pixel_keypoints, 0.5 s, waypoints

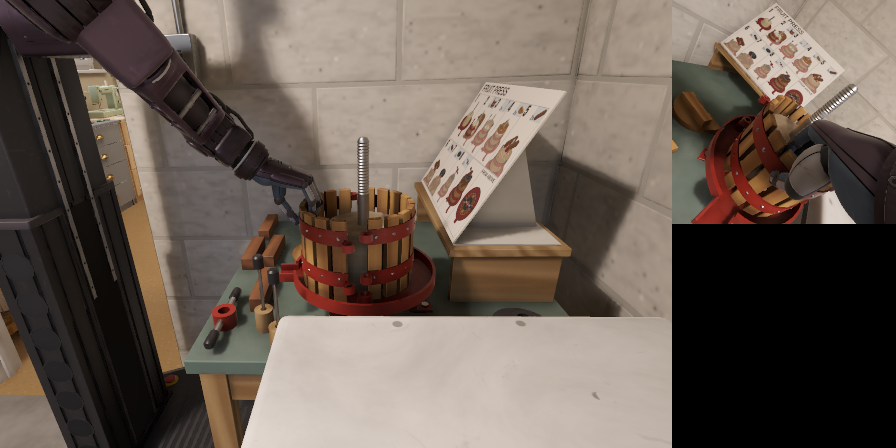R -57 -12 652, 22 89 40, 96 -26 6, 8, tips 13 28 104, 17 50 105, 3 48 104, -11 48 102, -23 51 92. Base. Camera 423, -3 -93 -38

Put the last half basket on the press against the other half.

R449385510462489508473484506t501523490i500485495m501496498r501495498l500498500 B500500500
